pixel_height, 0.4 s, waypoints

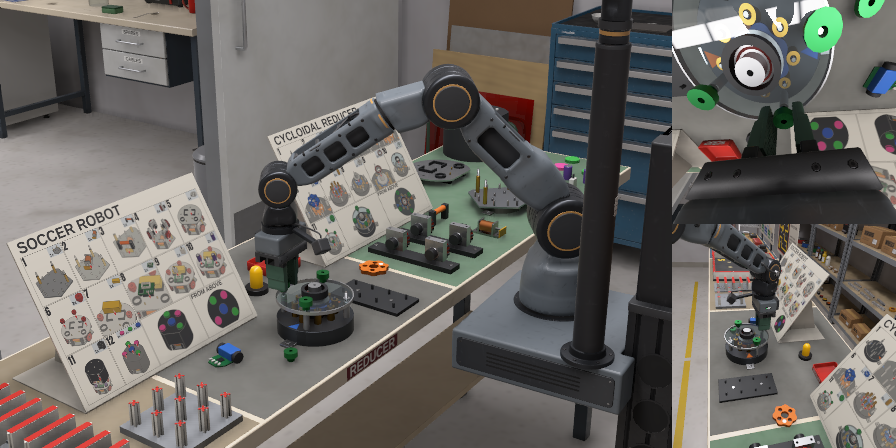R -111 805 1734, 1 100 0, -51 1 -86, 23. Base. Camera 899, -1 37 93, 100 2 0

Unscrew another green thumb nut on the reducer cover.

R282279094500465500515 B500500500
